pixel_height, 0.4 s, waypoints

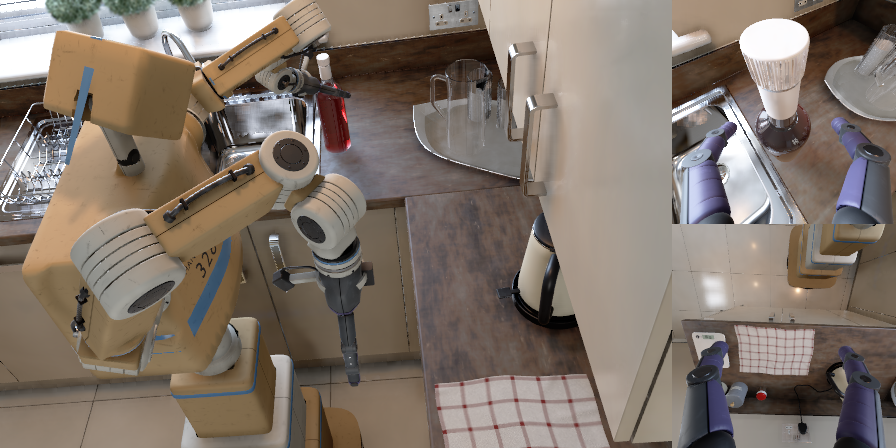R -83 770 546, 0 100 0, 0 0 100, 126, tips 0 -74 146, 0 74 147. L -168 1011 1494, 42 66 63, 83 0 -55, 112, tips 0 65 146, 0 -64 146. Camera 1221, -10 71 70, 99 14 0

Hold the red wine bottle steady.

R351328451500500500500 L328104157507500496499t500499500i500501501
